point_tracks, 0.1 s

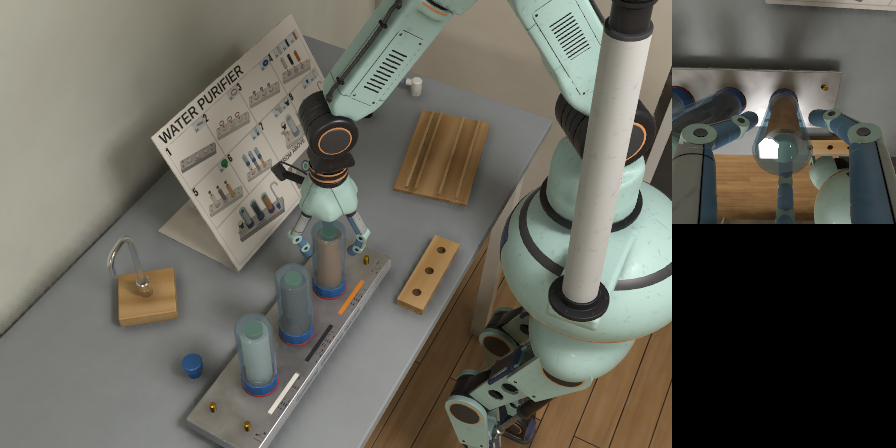R -11 25 1353, 0 67 75, 86 -39 34, 67, tips 0 -41 147, 37 18 147, -35 23 147. Base. Camera 1189, 0 -66 -75
0: (327.6, 187.7, 1.263)
1: (305.4, 248.8, 1.338)
2: (350.4, 228.2, 1.368)
3: (0.000, -0.041, 0.147)
4: (0.037, 0.018, 0.147)
5: (-0.035, 0.023, 0.147)
base: (0.000, 0.000, 0.000)

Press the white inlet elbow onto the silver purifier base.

0: (327.6, 187.7, 1.263)
1: (305.5, 248.7, 1.338)
2: (350.2, 228.3, 1.367)
3: (0.000, -0.042, 0.147)
4: (0.036, 0.020, 0.147)
5: (-0.035, 0.021, 0.147)
